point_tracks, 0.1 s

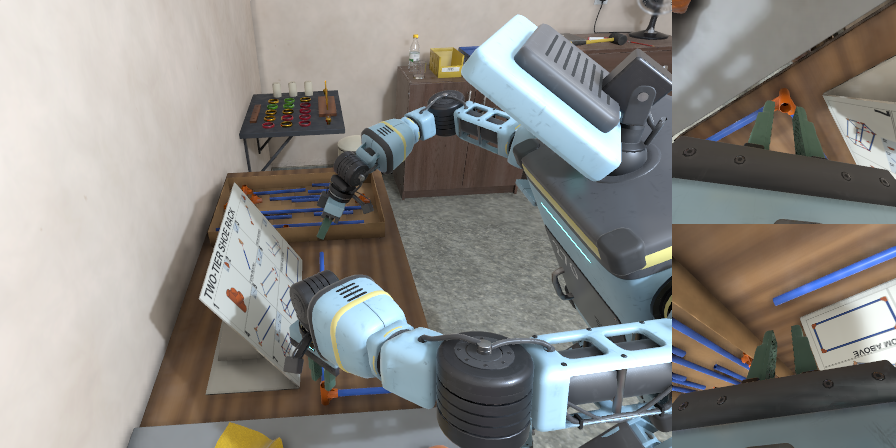R -38 21 1208, -37 78 51, -13 49 -86, 19. L -24 290 814, 3 83 56, -75 -35 56, 23. Base. Camera 770, -3 -83 -55
0: (337.5, 195.8, 1.147)
1: (322.6, 227.1, 1.225)
2: (320.4, 234.3, 1.191)
10: (319.2, 333.1, 0.748)
11: (314.0, 370.8, 0.826)
12: (330.9, 383.5, 0.802)
base: (0.000, 0.000, 0.000)

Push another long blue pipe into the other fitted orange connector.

0: (330.7, 187.7, 1.188)
1: (314.9, 218.0, 1.264)
2: (313.4, 224.9, 1.230)
10: (319.1, 333.0, 0.748)
11: (314.0, 370.7, 0.827)
12: (330.9, 383.3, 0.802)
